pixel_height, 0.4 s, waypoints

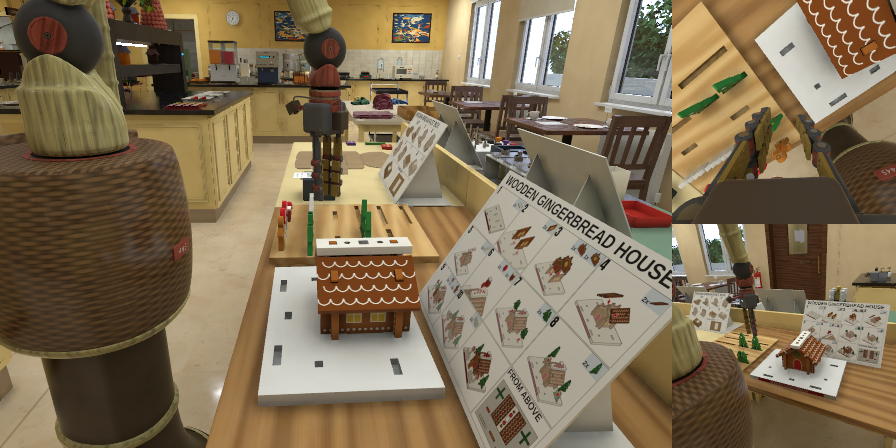R -21 256 893, 0 100 -2, -50 -1 -86, 37. Base. Camera 445, 0 35 94, 100 -1 0

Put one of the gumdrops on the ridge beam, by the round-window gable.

R307180169501545500500 B500500500
